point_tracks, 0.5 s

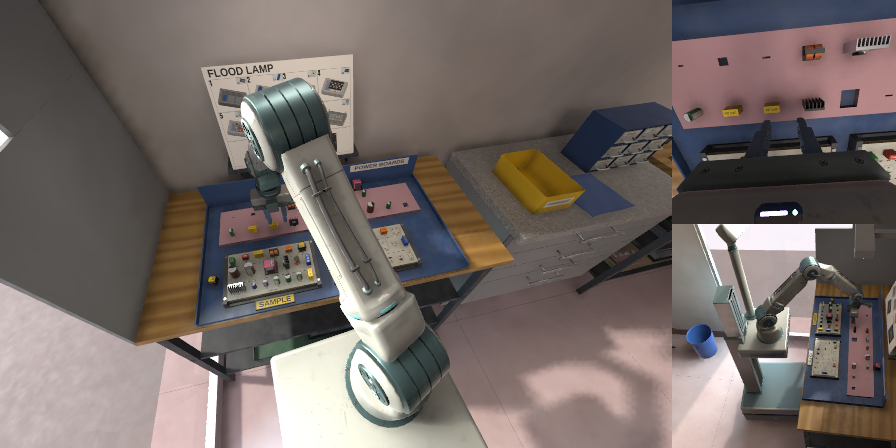R -188 -17 851, 0 64 77, 97 -18 14, 36. Base. Head -18 51. Camera 1531, 0 -63 -78
0: (269.0, 190.3, 0.759)
1: (267.4, 219.3, 0.848)
2: (285.1, 216.3, 0.855)
base: (0.000, 0.000, 0.000)
head: (-0.312, 0.890)

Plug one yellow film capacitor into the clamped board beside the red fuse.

0: (263.6, 192.3, 0.779)
1: (262.4, 220.3, 0.868)
2: (279.8, 217.4, 0.876)
head: (-0.310, 0.890)
